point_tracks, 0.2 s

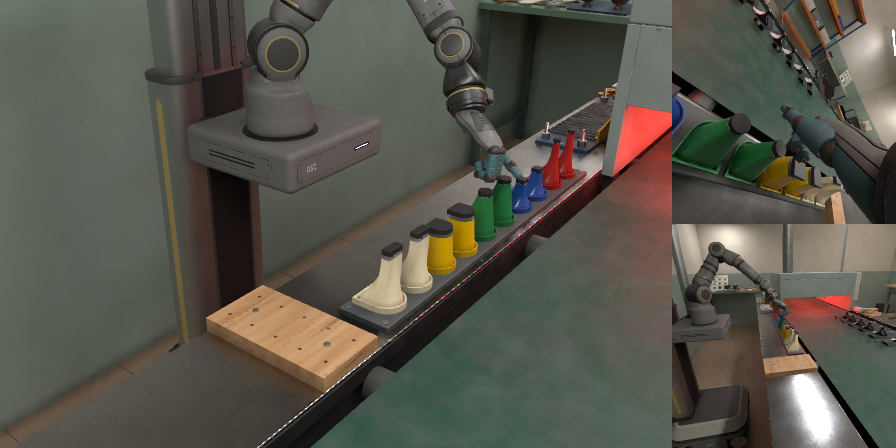R 222 -61 1097, -18 92 35, 48 39 -79, 0, tips 53 81 67, 19 42 62, 4 42 65. Base. Camera 1277, 0 -90 -44
0: (495.1, 110.3, 1.056)
1: (471.0, 182.1, 1.105)
2: (479.1, 186.5, 1.089)
3: (0.053, 0.081, 0.067)
4: (0.019, 0.042, 0.062)
5: (0.004, 0.042, 0.065)
base: (0.000, 0.000, 0.000)

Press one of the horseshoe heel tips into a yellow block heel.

0: (486.9, 90.7, 1.018)
1: (462.1, 165.7, 1.068)
2: (470.3, 170.1, 1.052)
3: (0.054, 0.081, 0.067)
4: (0.018, 0.042, 0.062)
5: (0.004, 0.042, 0.064)
